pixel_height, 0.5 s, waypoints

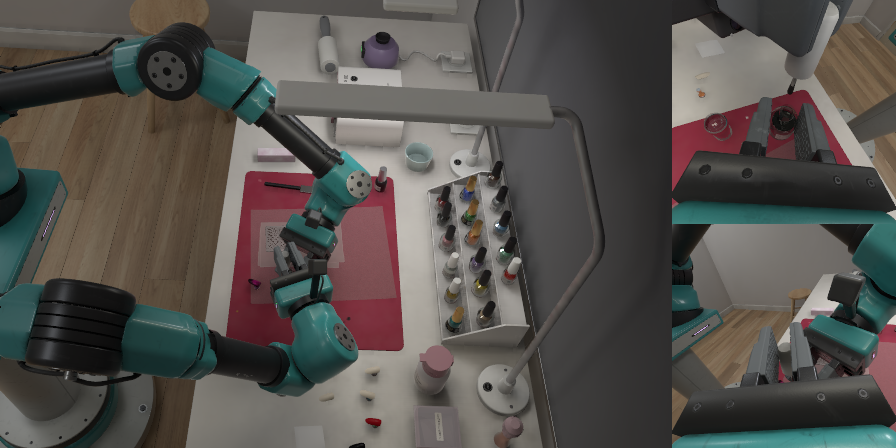R -33 923 617, -39 -4 92, 92 -1 39, 16. L -26 1015 638, -45 38 -81, -87 1 49, 27. Camera 1136, 5 80 60, 100 -6 0

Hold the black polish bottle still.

R282250211500494500484 L284272120500509501473
